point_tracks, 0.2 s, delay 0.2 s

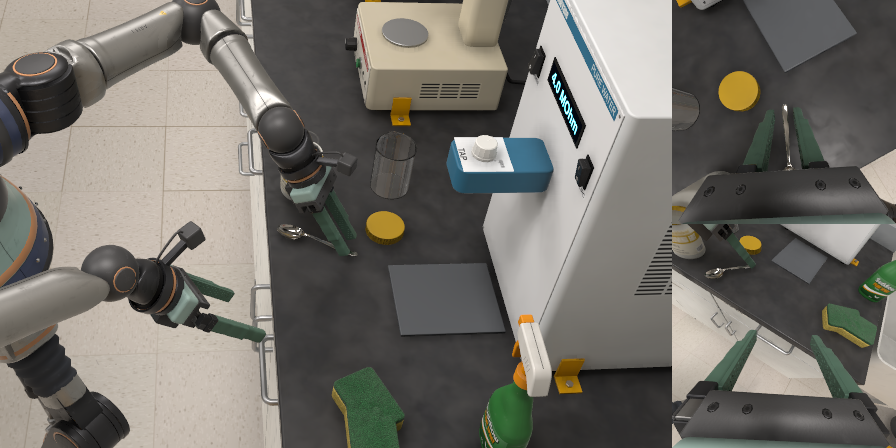R -133 124 1244, 60 29 75, 54 55 -64, 80. L 15 27 1461, 42 73 54, -31 67 -67, 27. Camera 1099, 9 -69 -72
0: (175.4, 293.1, 1.154)
1: (222.0, 291.4, 1.276)
2: (256.4, 335.7, 1.213)
10: (312.1, 183.6, 1.397)
11: (340.1, 249.5, 1.445)
12: (348.9, 229.6, 1.477)

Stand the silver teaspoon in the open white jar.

10: (311.5, 188.5, 1.403)
11: (339.4, 254.0, 1.451)
12: (348.2, 234.1, 1.483)
